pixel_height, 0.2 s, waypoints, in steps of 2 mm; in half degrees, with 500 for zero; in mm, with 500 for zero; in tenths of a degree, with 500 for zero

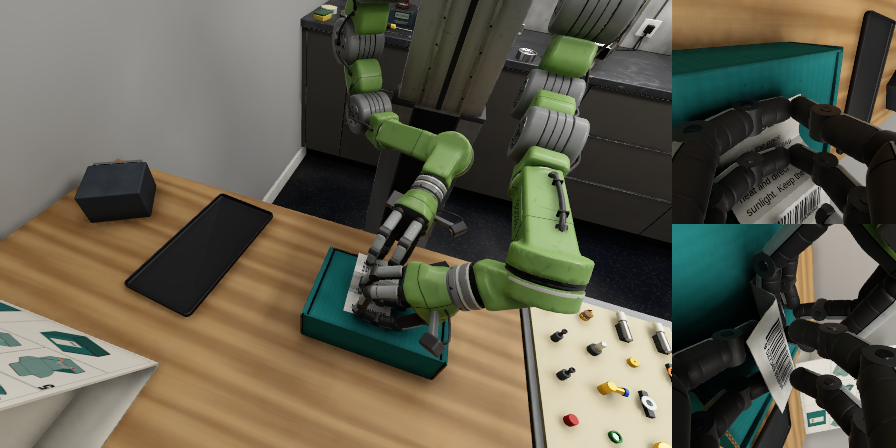R 115 433 313, -52 41 -75, -23 -91 -34, 14, tips 18 -19 146, 18 11 146, -18 11 146, -18 -13 145. L 89 456 255, -68 70 21, -66 -72 22, 0, tips 18 10 146, 18 -3 143, -18 -2 142, -18 10 146. Base. Camera 1427, 6 73 68, 100 -9 0

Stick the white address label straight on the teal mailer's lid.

R380266496500500500515t500494501i500514501m500514501r500485502 L365303481501500500500t500498499i500496502m500496502r500496498 B500500500
